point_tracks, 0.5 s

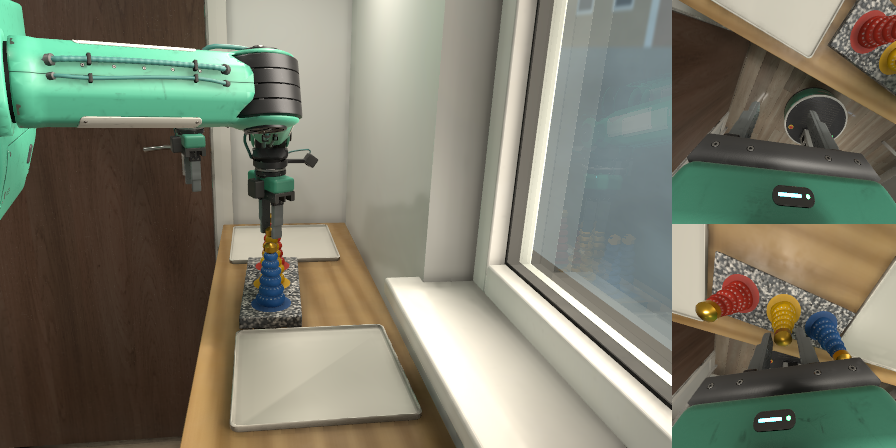R -138 12 1165, -3 95 31, 61 26 -75, 35. L -345 -100 1331, -2 95 31, 42 29 -86, 70. Base. Camera 516, 2 -95 -30
0: (269.4, 173.2, 1.128)
1: (263.3, 225.4, 1.185)
2: (276.9, 232.3, 1.144)
10: (189.2, 131.8, 1.294)
11: (195.8, 185.9, 1.292)
12: (188.4, 177.6, 1.369)
base: (0.000, 0.000, 0.000)

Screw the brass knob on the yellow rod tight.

0: (269.5, 173.4, 1.128)
1: (257.1, 229.7, 1.157)
2: (282.8, 228.2, 1.172)
10: (189.1, 131.7, 1.293)
11: (195.7, 185.8, 1.291)
12: (188.3, 177.5, 1.369)
